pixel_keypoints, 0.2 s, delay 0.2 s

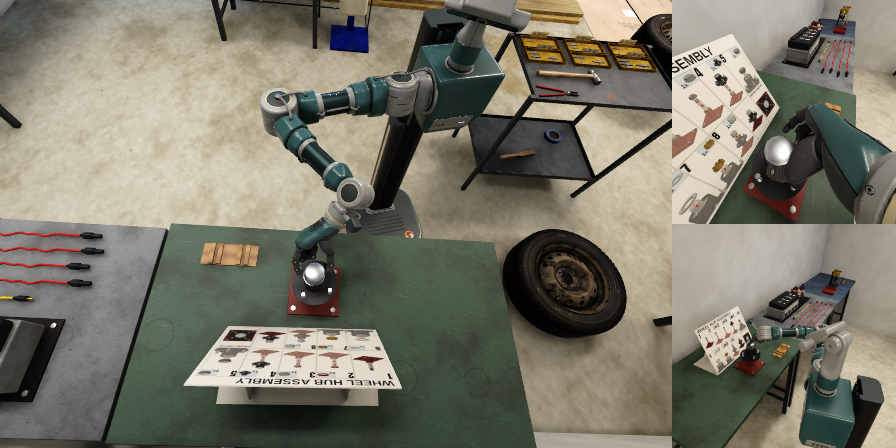R -57 114 809, 0 88 48, -100 4 -9, 40, tips 15 8 125, 16 82 126, 6 44 66, -10 42 57, -22 40 52. Base. Camera 964, 7 -45 -89

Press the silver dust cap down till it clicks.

R487507458497562484477563484t499501500i499501500m500500507r500499508l501500507 B500500500
